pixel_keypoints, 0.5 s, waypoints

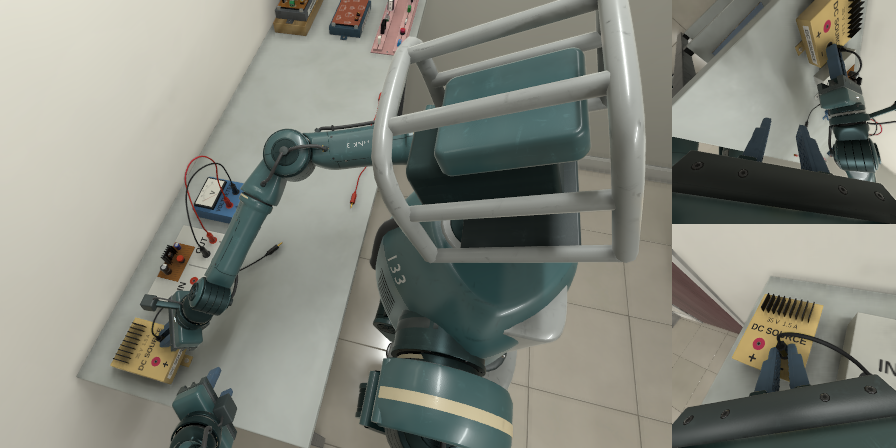R -367 246 862, -63 53 56, -26 -83 49, 12. L -210 292 723, -5 -16 99, -41 -90 -16, 36. Base. Camera 909, -5 -51 -86

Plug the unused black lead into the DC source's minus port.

R354634498331683494330652502 L366802499377719499391757499 B500500500
